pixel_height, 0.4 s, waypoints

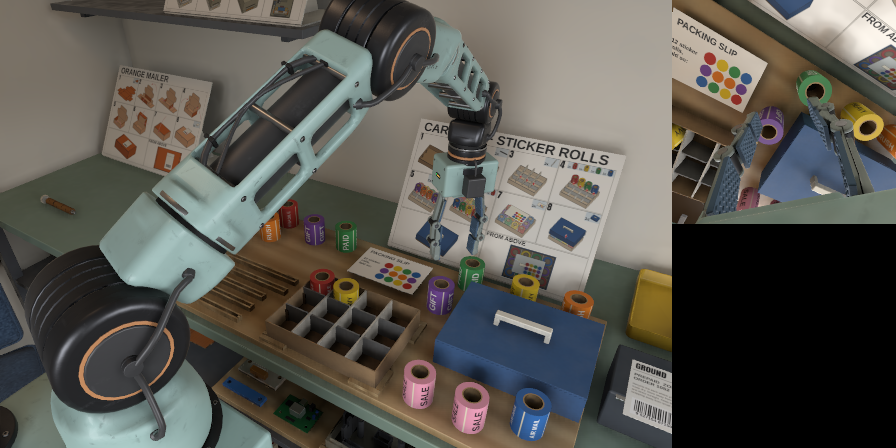R 212 538 776, -1 100 -1, 98 1 21, 63. Base. Camera 664, -1 53 85, 100 3 0

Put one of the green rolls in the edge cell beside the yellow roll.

R475248109501500499500 B500500500
